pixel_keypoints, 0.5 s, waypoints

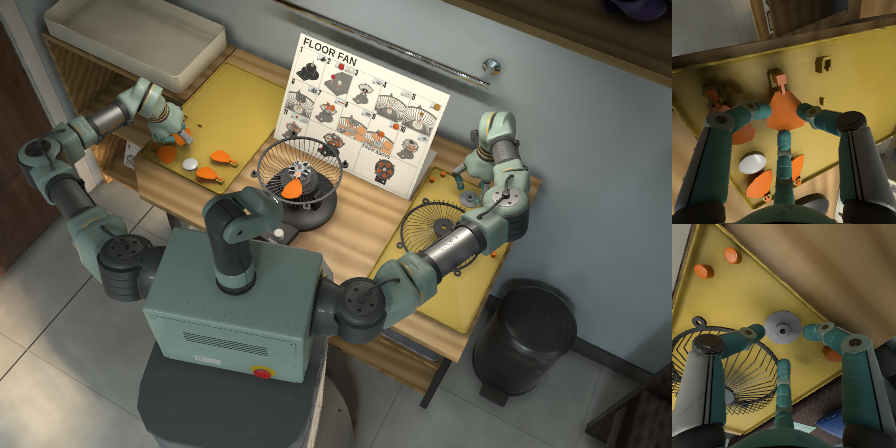R 361 -90 1674, -5 55 84, 94 31 -15, 50, tips 0 -33 147, 29 16 146, -28 16 147. L -424 -242 1741, 12 24 96, 13 -97 22, 33, tips 0 25 146, 22 -12 146, -21 -11 146. Base. Camera 2167, 5 -54 -84

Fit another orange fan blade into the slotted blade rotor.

R647405500622440500651455500t500499500i500500500m499500500 L360331452374349454376369455t500486494i481510491m518511490 B500500500
